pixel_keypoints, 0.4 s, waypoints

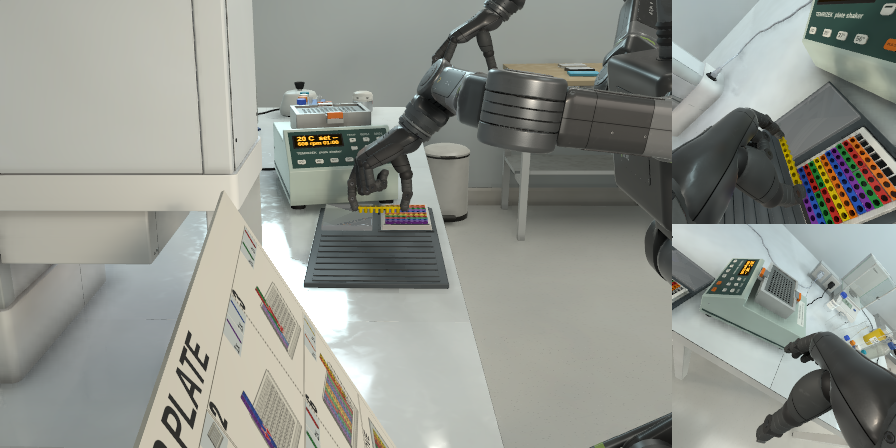R 268 -300 1618, 1 95 31, -100 0 5, 96, tips 15 -12 123, 21 106 124, 4 106 125, -13 107 122, -28 104 102. L 73 -34 1322, 1 95 31, 100 0 -5, 45, tips 15 -6 124, 15 -88 125, 6 -44 69, -10 -41 61, -21 -39 56. Base. Camera 1280, -1 -95 -31

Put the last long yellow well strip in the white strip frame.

R631191500t500500500 L564352555577452553549452553t500495500i500506500m500500501r500500501l500500500 B500500500
